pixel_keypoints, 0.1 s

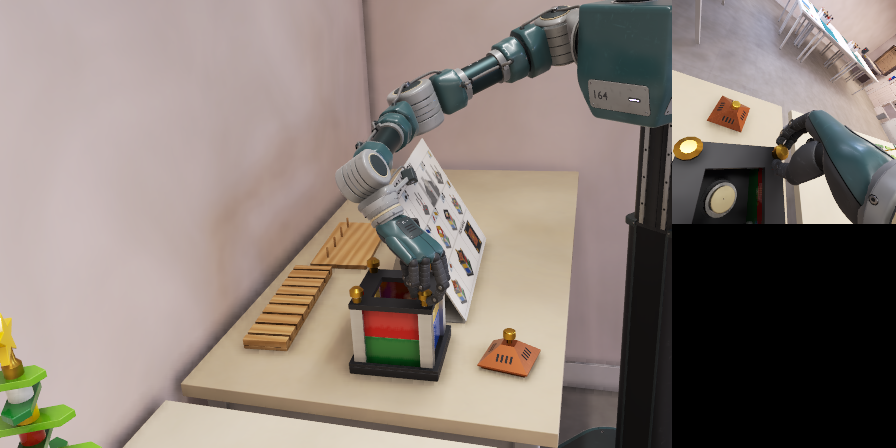R 148 116 1191, 9 93 36, 73 19 -66, 22, tips 15 29 124, 23 66 125, 7 65 125, -10 40 66, -21 39 60. Base. Camera 714, -9 -93 -36

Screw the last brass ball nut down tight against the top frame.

R583503499576601493597603506t500501500i500501500m500495500r500500500l500500500 B500500500
